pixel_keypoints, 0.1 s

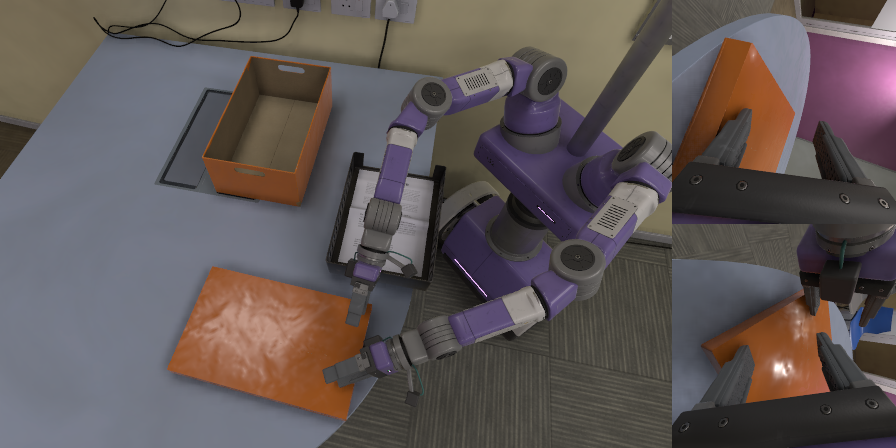R 45 197 983, -24 95 18, -23 12 -97, 72. L 1 313 911, -90 40 16, -32 -40 -86, 71. Camera 1769, -2 -51 -86

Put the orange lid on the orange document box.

R527556505516618511505640506 L556696500494724503511731507
